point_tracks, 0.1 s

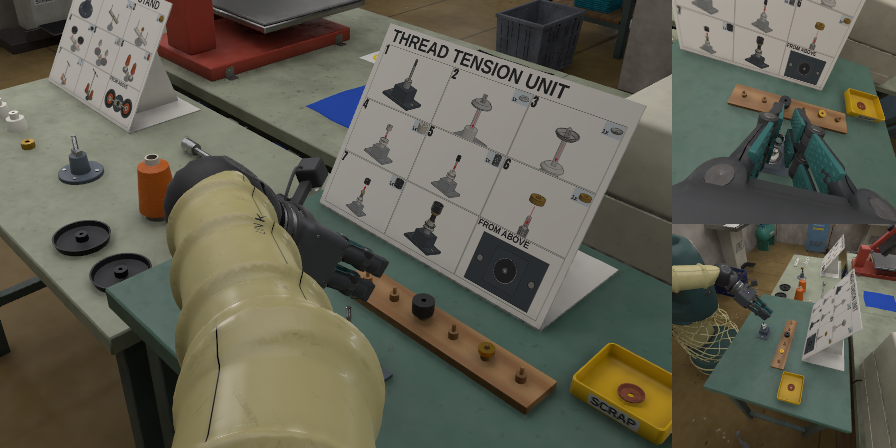R 26 52 812, 56 29 77, 66 41 -63, 13. Camera 620, 0 -84 -54
0: (292.1, 240.4, 0.719)
1: (348.4, 263.5, 0.822)
2: (368.5, 276.8, 0.801)

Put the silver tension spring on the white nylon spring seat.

0: (288.3, 244.0, 0.716)
1: (346.3, 267.5, 0.818)
2: (364.2, 279.4, 0.800)
